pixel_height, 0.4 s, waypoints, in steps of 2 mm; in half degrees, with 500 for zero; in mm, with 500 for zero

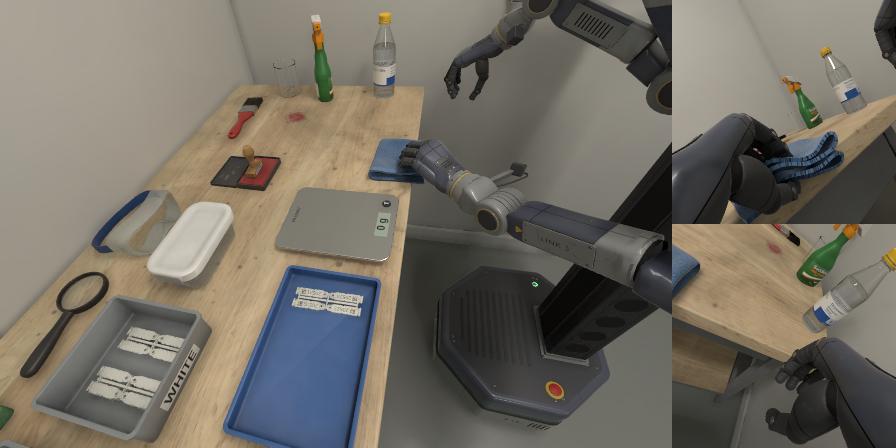R 292 414 798, 0 100 0, -88 0 47, 30, tips 15 24 124, 21 70 126, 4 69 125, -13 70 122, -28 72 109. L 142 460 591, -33 62 71, 44 77 -47, 19, tips 15 -29 125, 21 -63 126, 4 -63 126, -13 -63 122, -28 -61 109. Camera 1332, -7 74 67, 99 10 0

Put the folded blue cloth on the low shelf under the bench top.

R462093459500500500501t500500500l500500500 L416162435500500500481t500491500i500509500m500504499r501510500l500509500
